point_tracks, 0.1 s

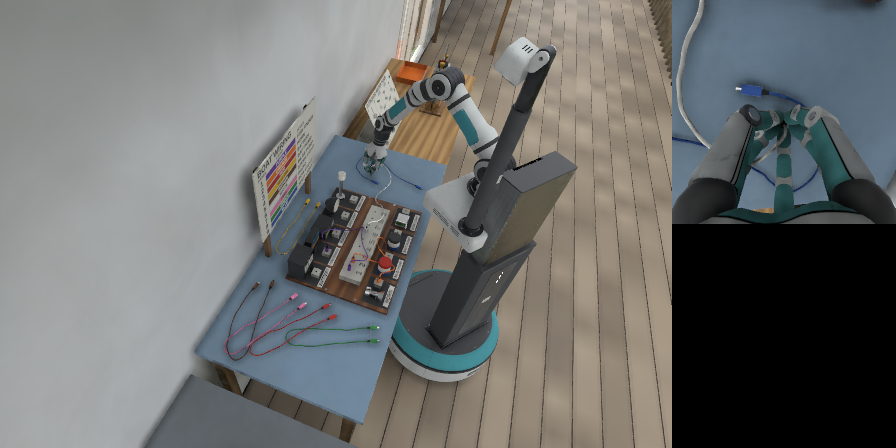R 168 -267 2026, -20 72 66, -30 -69 66, 11, tips 0 -14 146, 13 -4 146, 8 11 147, -7 10 146, -12 -4 146. Base. Camera 2196, 4 -65 -76
0: (376.1, 147.3, 1.946)
1: (370.7, 170.0, 2.016)
2: (368.5, 166.2, 2.036)
3: (0.000, -0.014, 0.146)
4: (0.013, -0.004, 0.146)
5: (0.008, 0.011, 0.147)
6: (-0.007, 0.010, 0.146)
7: (-0.012, -0.004, 0.146)
base: (0.000, 0.000, 0.000)

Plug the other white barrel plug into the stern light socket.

0: (375.6, 147.6, 1.945)
1: (371.1, 169.6, 2.020)
2: (369.5, 166.8, 2.035)
3: (0.000, -0.010, 0.144)
4: (0.007, -0.002, 0.143)
5: (0.004, 0.006, 0.143)
6: (-0.004, 0.005, 0.143)
7: (-0.007, -0.003, 0.143)
